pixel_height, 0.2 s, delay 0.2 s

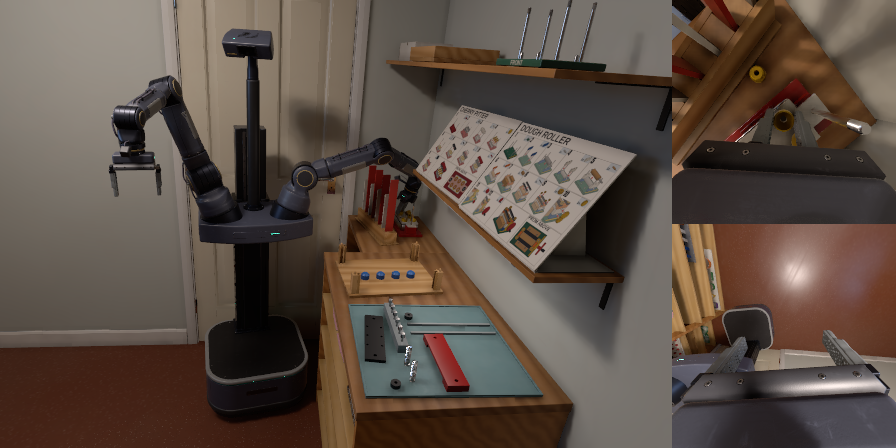R -586 422 1234, 0 100 0, -96 0 -29, 110. L 369 692 1974, -26 94 21, 63 -1 78, 28. Base. Camera 772, 2 37 93, 100 -7 0

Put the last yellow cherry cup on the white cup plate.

L399210078500500499490 B500500500
